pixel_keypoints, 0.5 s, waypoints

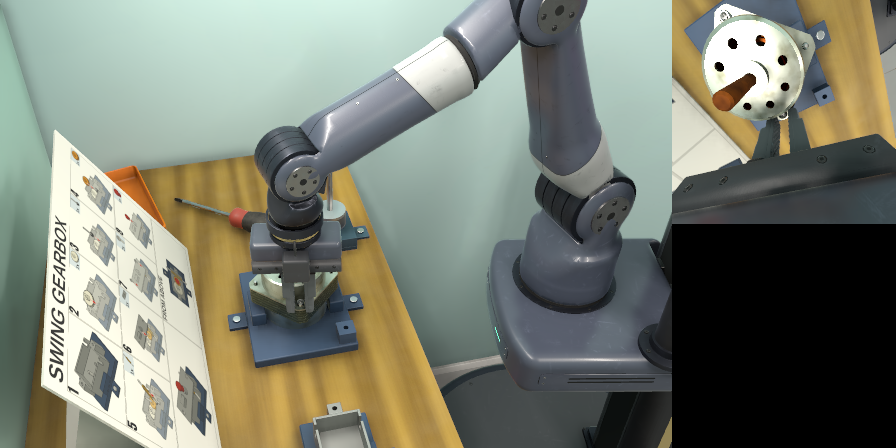R -48 103 991, 2 77 64, 100 -3 1, 14. Base. Camera 791, -1 -77 -63

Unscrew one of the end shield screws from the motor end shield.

R460512500455617498474610503 B500500500
